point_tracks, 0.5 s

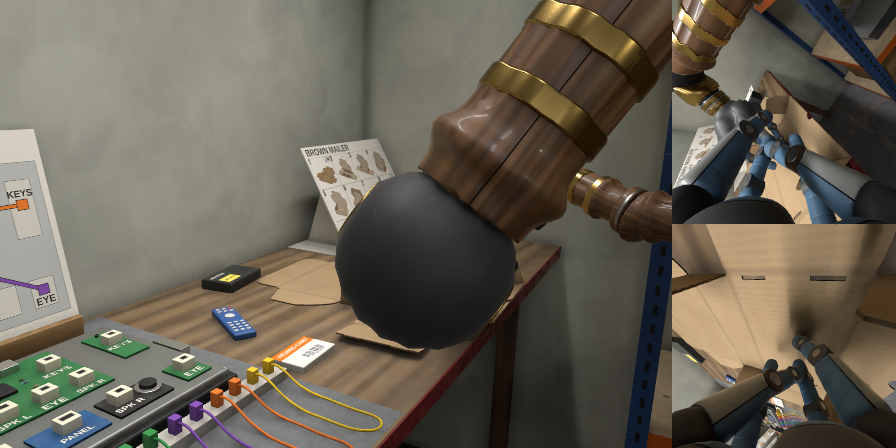R 211 107 1166, -47 88 10, 22 23 -95, 0, tips 0 26 161, 27 3 188, -1 35 190, -32 4 190. L 277 61 1003, 50 19 84, 75 39 -53, 0, tips 0 -26 162, 32 -6 189, -1 -34 190, -27 -3 188. Base. Camera 401, 1 -98 -22
0: (469.0, 224.2, 1.154)
1: (437.6, 274.7, 1.176)
2: (441.5, 277.8, 1.157)
3: (0.000, 0.026, 0.161)
4: (0.027, 0.003, 0.188)
5: (-0.001, 0.035, 0.190)
6: (-0.032, 0.004, 0.190)
10: (473.8, 247.7, 0.901)
11: (499.9, 260.4, 0.997)
12: (489.5, 255.6, 1.008)
13: (0.000, -0.026, 0.162)
14: (0.032, -0.006, 0.189)
15: (-0.001, -0.034, 0.190)
16: (-0.027, -0.003, 0.188)
base: (0.000, 0.000, 0.000)

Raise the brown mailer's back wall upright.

0: (469.8, 227.6, 1.155)
1: (438.6, 278.2, 1.176)
2: (442.5, 281.3, 1.157)
3: (0.000, 0.028, 0.160)
4: (0.061, 0.009, 0.192)
5: (-0.001, 0.032, 0.189)
10: (449.1, 262.2, 0.909)
11: (471.2, 261.1, 1.014)
12: (460.8, 256.2, 1.022)
13: (0.000, -0.027, 0.161)
15: (-0.001, -0.033, 0.189)
16: (-0.041, -0.008, 0.191)
